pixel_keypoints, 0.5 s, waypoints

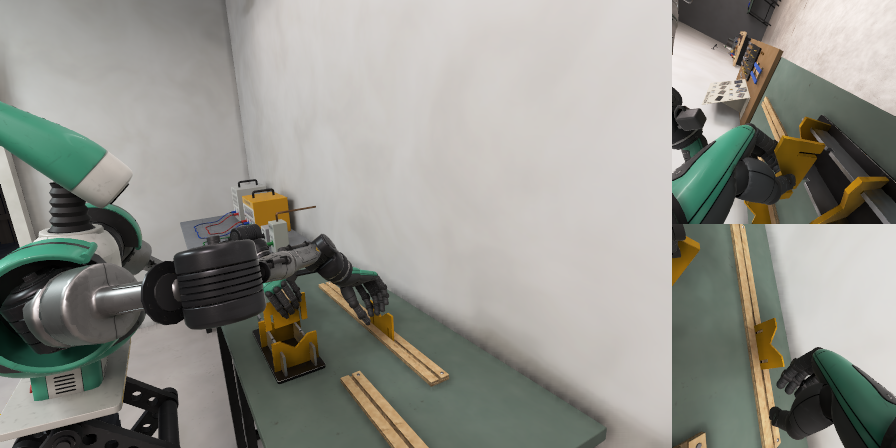R 78 213 864, 43 90 5, 42 -25 87, 24, tips 15 27 124, 21 66 125, 4 67 125, -12 67 121, -28 69 109. L -126 219 926, 44 83 33, -34 -19 92, 1, tips 15 -39 124, 20 -55 125, 4 -54 125, -13 -52 121, -27 -51 109. Base. Camera 548, -8 -97 -25

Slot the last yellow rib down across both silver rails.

R524547599534618589547608580t500500500i500500500m500500500r500500500l500501500 L423581494447636489448639496t500481492i499513494m501503499r500501500l500500500 B500500500
